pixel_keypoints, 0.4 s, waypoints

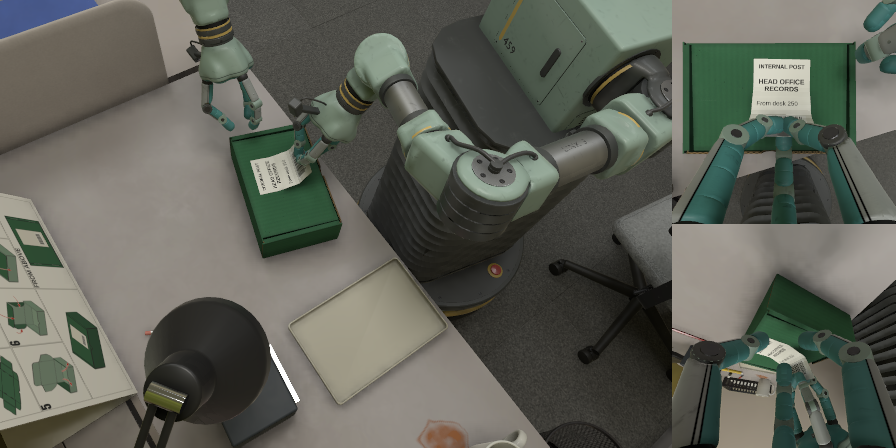R -173 -195 956, 17 76 62, 93 -33 14, 35, tips 0 -26 147, 22 13 147, -22 13 147. L -62 -129 948, -57 49 66, -66 -75 0, 0, tips 0 6 146, 6 -4 146, -7 -4 147. Base. Camera 1660, 13 -43 -89

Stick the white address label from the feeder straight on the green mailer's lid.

R393294473397392475429377476t500500500i500500500m500500500 L502335498461391498468403498t500489493i487507492m516510489 B500500500
